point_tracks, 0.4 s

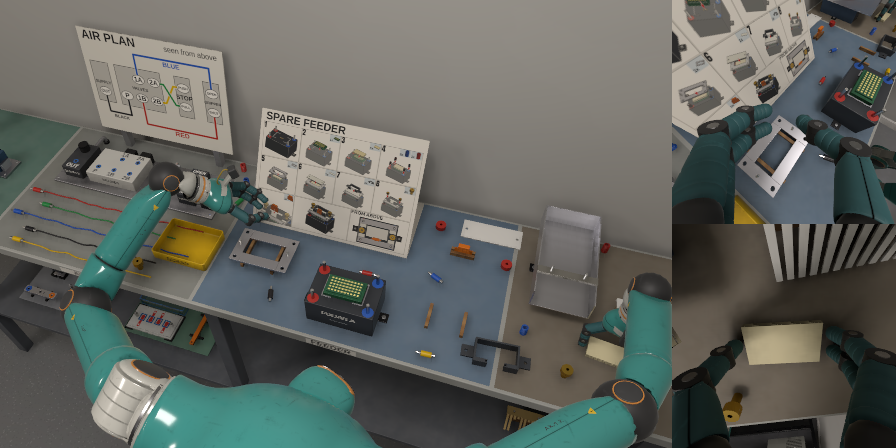R 595 275 1278, 4 64 77, 90 31 -30, 93, tips 0 -55 146, 12 53 147, -12 56 147. L -172 -35 1349, 75 24 62, 27 73 -62, 26, tips 0 22 145, 12 -21 147, -12 -21 147. Base. Camera 2054, -3 -64 -77
0: (627.9, 321.7, 1.185)
1: (582.0, 340.0, 1.295)
2: (636.2, 359.8, 1.261)
3: (0.000, -0.055, 0.146)
4: (0.012, 0.053, 0.147)
5: (-0.012, 0.056, 0.147)
10: (214.1, 193.5, 1.275)
11: (262.0, 214.9, 1.335)
12: (258.1, 200.6, 1.363)
13: (0.000, 0.022, 0.145)
14: (0.012, -0.021, 0.147)
15: (-0.012, -0.021, 0.147)
base: (0.000, 0.000, 0.000)

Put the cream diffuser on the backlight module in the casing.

0: (627.4, 322.4, 1.188)
1: (587.8, 343.0, 1.293)
2: (628.9, 358.0, 1.267)
3: (0.000, -0.036, 0.145)
4: (0.012, 0.038, 0.147)
5: (-0.012, 0.039, 0.147)
10: (214.4, 193.3, 1.275)
11: (262.2, 214.8, 1.335)
12: (258.3, 200.5, 1.363)
14: (0.012, -0.021, 0.146)
15: (-0.012, -0.021, 0.146)
